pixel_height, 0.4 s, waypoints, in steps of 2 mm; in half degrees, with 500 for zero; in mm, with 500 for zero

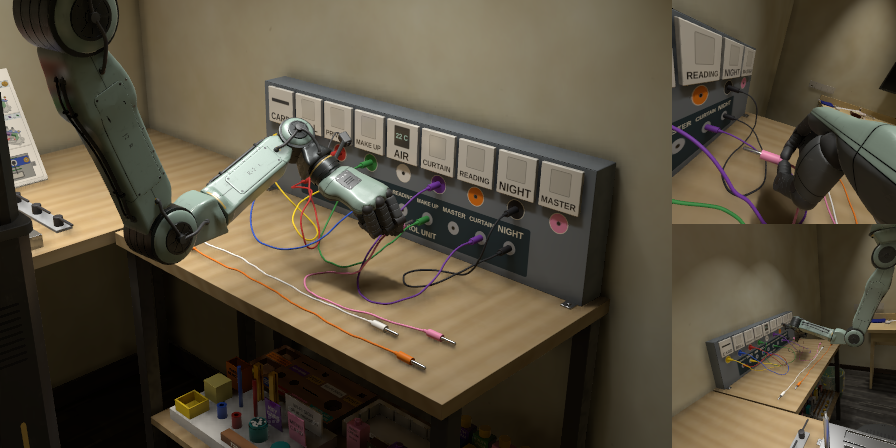R 101 716 1610, 43 90 3, 58 -26 -77, 0, tips 22 45 129, 25 63 131, 8 54 76, -13 52 68. Camera 1620, 0 39 92, 100 0 0

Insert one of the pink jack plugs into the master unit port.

R411246433498515499501t501510495i502490494m500499501r500500500
